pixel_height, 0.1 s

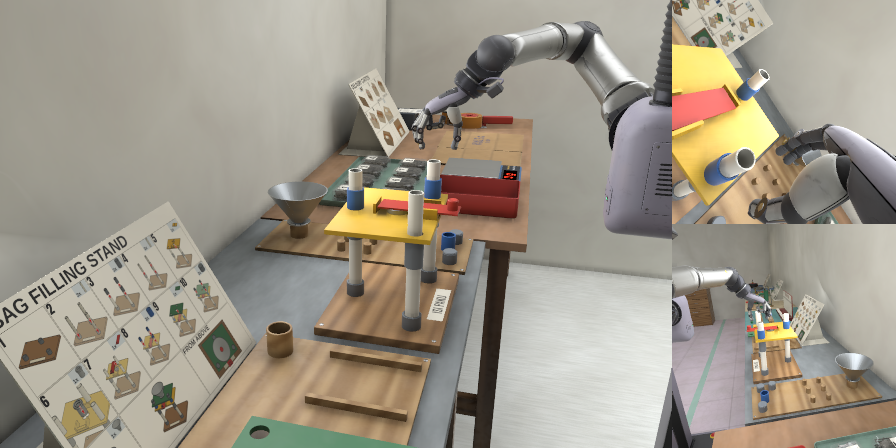R 202 316 1227, -2 100 2, -99 -2 14, 51, tips 13 7 105, 20 71 106, 5 71 105, -8 33 53. Base. Camera 617, 0 37 93, 100 1 0

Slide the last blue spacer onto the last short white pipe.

R442153267500504499501t500500500i499501500m500500500r500501502 B500500500
